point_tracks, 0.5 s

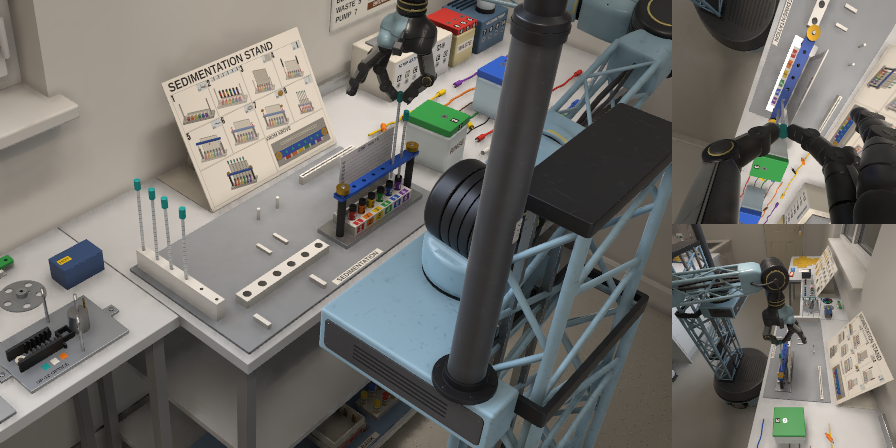R 133 -273 1809, -8 80 60, -94 -26 23, 6, tips 0 -17 175, 30 95 176, 0 12 177, -30 97 175. Camera 1952, 6 -79 -60
0: (406.6, 37.1, 1.737)
1: (405.3, 92.2, 1.806)
2: (393.4, 89.3, 1.812)
3: (0.000, -0.017, 0.175)
4: (0.030, 0.095, 0.176)
5: (0.000, 0.012, 0.177)
6: (-0.030, 0.097, 0.175)

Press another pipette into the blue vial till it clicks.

0: (403.8, 61.5, 1.770)
1: (401.2, 114.3, 1.840)
2: (392.2, 112.1, 1.844)
3: (0.000, 0.001, 0.167)
5: (0.000, -0.015, 0.164)
6: (-0.030, 0.095, 0.176)
